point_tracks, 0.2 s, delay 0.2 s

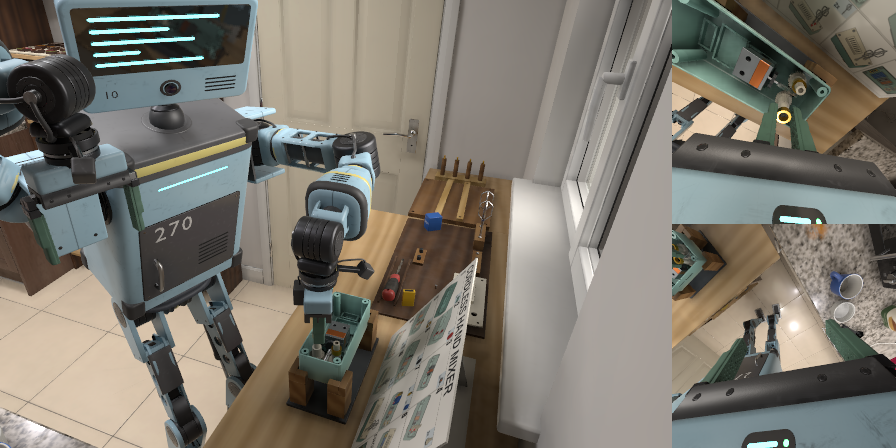R -340 19 642, -2 87 50, -66 37 -66, 110. L -32 205 853, -1 86 51, 0 51 -86, 19. Base. Camera 760, 2 -87 -50
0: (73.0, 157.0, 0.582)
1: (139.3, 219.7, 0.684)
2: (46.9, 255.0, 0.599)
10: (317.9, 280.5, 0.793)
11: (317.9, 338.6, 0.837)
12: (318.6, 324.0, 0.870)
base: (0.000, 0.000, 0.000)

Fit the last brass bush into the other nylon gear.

0: (72.9, 157.2, 0.582)
1: (139.2, 219.9, 0.684)
2: (46.8, 255.3, 0.599)
10: (317.7, 282.2, 0.794)
11: (317.9, 336.4, 0.846)
12: (318.2, 328.9, 0.863)
